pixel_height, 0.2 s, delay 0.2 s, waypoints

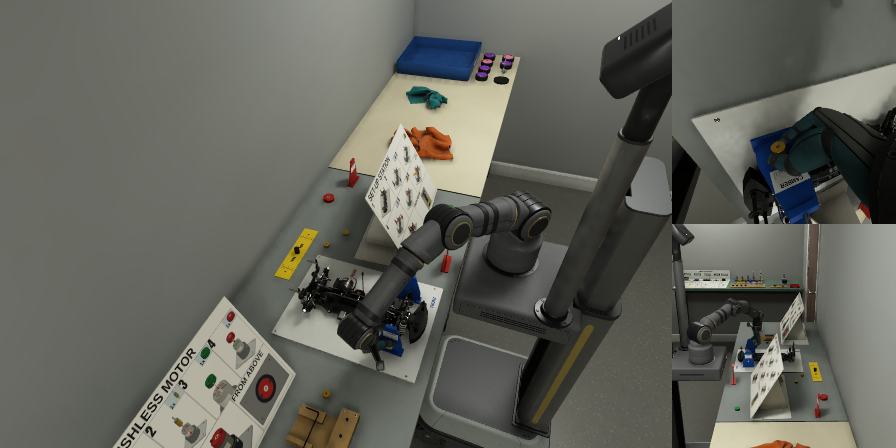R 77 1021 623, 79 53 32, -60 76 25, 6, tips 14 27 104, 13 53 105, 5 38 52. Base. Camera 1066, -4 68 73, 100 6 0

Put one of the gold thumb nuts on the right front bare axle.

R389344046522499553494t500510497i502488496m500500500
